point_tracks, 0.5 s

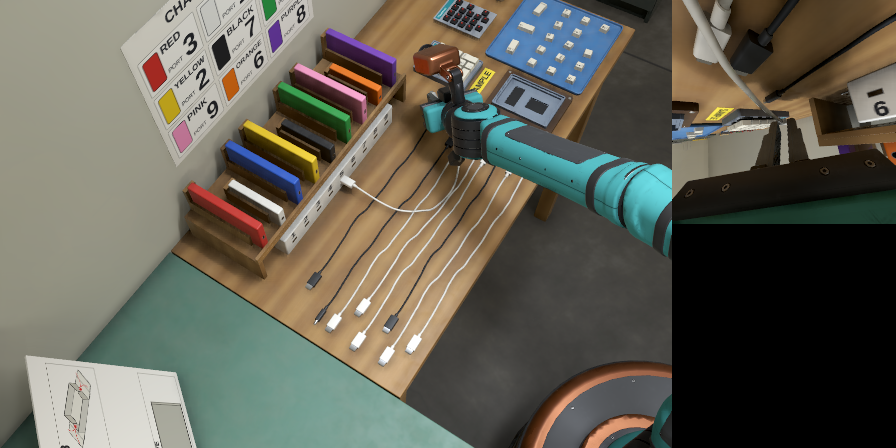R 205 -257 1445, -19 -42 89, -95 30 -6, 11. Camera 1199, -6 -48 -87
0: (455.6, 113.5, 1.339)
1: (442.7, 94.5, 1.446)
2: (428.4, 98.9, 1.444)

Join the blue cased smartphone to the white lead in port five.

0: (455.2, 144.0, 1.256)
1: (441.5, 112.3, 1.352)
2: (432.4, 117.9, 1.356)
